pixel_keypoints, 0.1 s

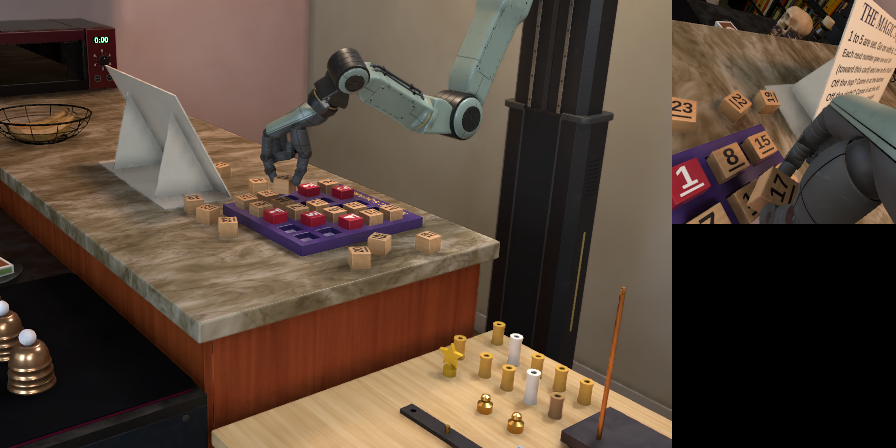R -106 -100 1742, -5 94 34, -92 -17 36, 18, tips 20 31 149, 20 82 150, 8 53 78, -13 51 70. Base. Camera 585, 4 -94 -33

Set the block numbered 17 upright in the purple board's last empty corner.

R456353468460441469451438468t500506499i500494499m500500500r500500500 B500500500
